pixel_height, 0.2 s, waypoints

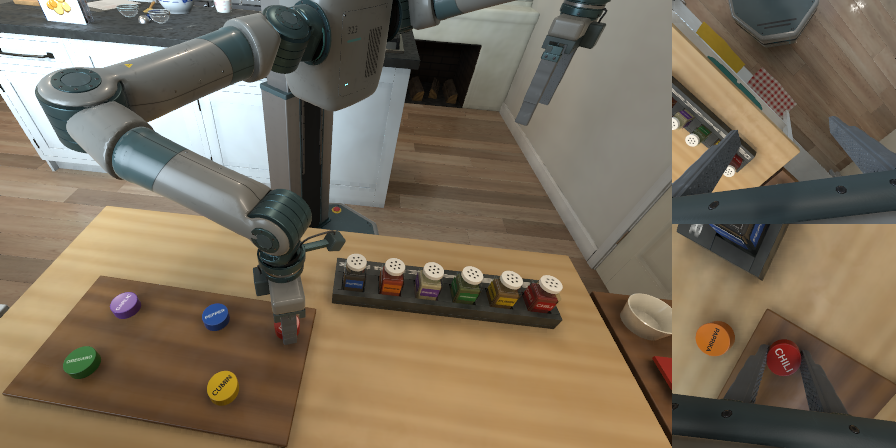R -60 566 330, 0 100 0, 24 0 -97, 46. L 424 274 668, 0 100 0, 65 0 76, 128. Base. Camera 593, 4 68 73, 100 -5 0

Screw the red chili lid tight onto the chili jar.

R304307077500483500490 L534106318500500500500 B500500500
